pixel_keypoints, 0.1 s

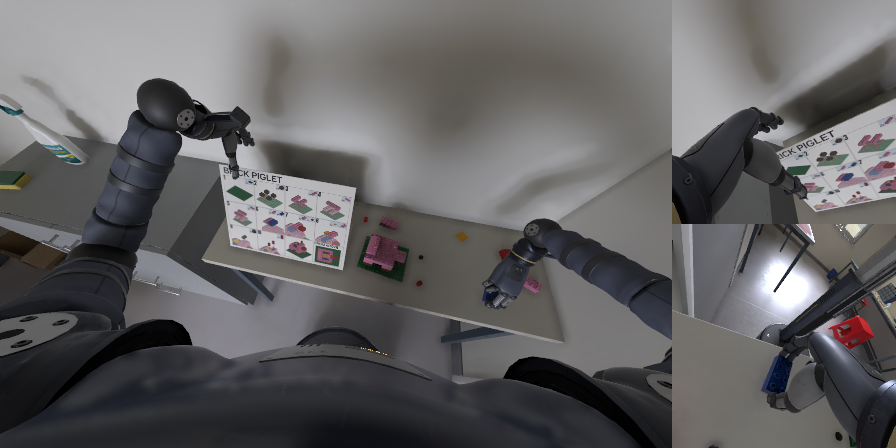R 477 207 677, 0 52 85, -51 73 -45, 58, tips 15 10 124, 24 83 125, 7 84 125, -9 40 60, -21 41 54. L -237 -169 568, 0 52 85, -9 85 -52, 96, tips 15 12 123, 21 -106 124, 4 -106 125, -13 -107 122, -28 -104 102. Base. Camera 1508, 0 -52 -85

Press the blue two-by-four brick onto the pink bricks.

R673568475648576475645604483t501518498i499489499m500493499r500500499l500500499 L386333501 B500500500
